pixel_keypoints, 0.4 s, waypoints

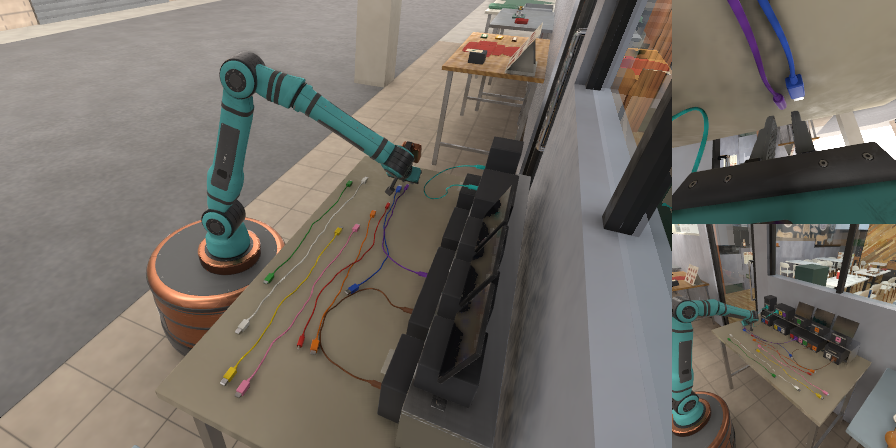R 268 -163 1481, 32 16 93, -89 -28 35, 21. Camera 783, 1 -80 -60

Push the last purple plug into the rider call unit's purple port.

R565426505576442505565437505
